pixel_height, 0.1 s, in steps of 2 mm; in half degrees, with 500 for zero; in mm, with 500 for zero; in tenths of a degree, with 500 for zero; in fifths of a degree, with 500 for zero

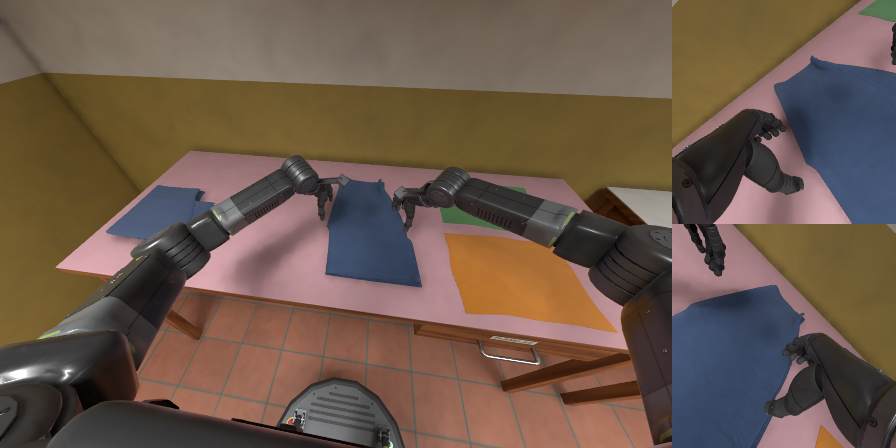R 204 506 500, -8 100 -1, -16 0 99, 77, tips 15 1 125, 21 93 125, 4 93 126, -13 93 121, -28 95 107. L -36 505 548, 9 100 -2, -19 0 -98, 78, tips 15 0 124, 21 -93 126, 4 -93 125, -12 -94 122, -27 -92 108. Base. Head 9 46. Camera 1418, 0 73 68, 100 0 0

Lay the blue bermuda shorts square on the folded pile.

R399220444500518502500t500500500i500500500m500500500r500500500l500500500 L331212443500498499499t500500500i500500500m500500500r500500500l499497498 B500500500 E501500
